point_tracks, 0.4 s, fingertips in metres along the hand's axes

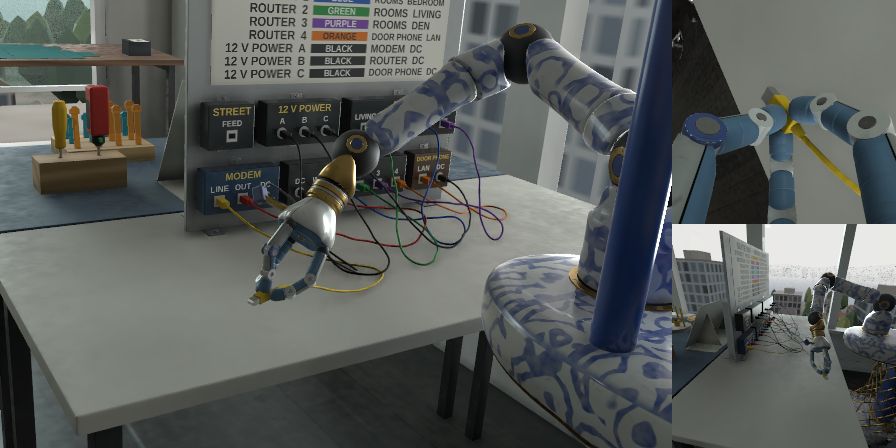R -98 92 1117, -51 80 -30, 39 53 75, 7, tips 0 -7 144, 13 5 146, -13 5 145. Base. Camera 1315, 7 -95 -32
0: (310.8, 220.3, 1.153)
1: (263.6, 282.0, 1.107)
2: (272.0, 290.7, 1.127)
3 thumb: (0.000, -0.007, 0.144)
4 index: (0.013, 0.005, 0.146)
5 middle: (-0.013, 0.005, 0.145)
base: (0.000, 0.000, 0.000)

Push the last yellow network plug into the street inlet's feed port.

0: (312.1, 200.8, 1.161)
1: (266.4, 262.4, 1.117)
2: (272.6, 269.1, 1.132)
3 thumb: (0.000, -0.003, 0.142)
4 index: (0.000, 0.001, 0.140)
5 middle: (0.000, 0.001, 0.139)
